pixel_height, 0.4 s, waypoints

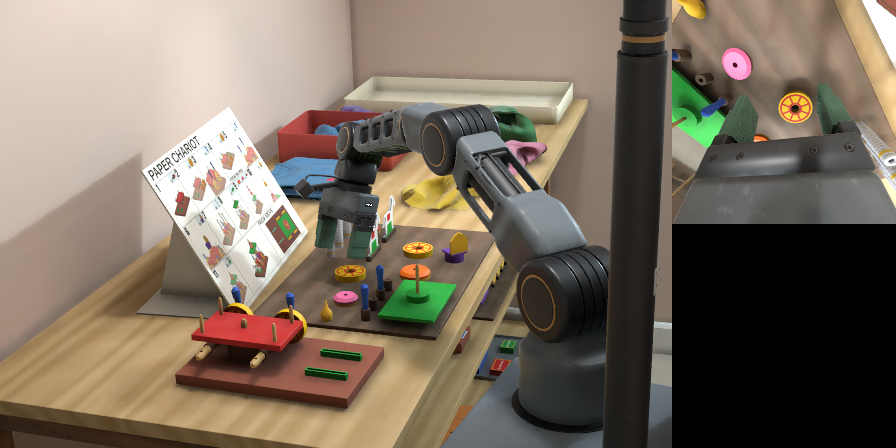R -29 736 1864, -24 94 -24, -67 1 74, 74. Base. Camera 815, -2 35 94, 100 5 0

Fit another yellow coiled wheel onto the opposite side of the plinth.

R346245070499505504500 B500500500
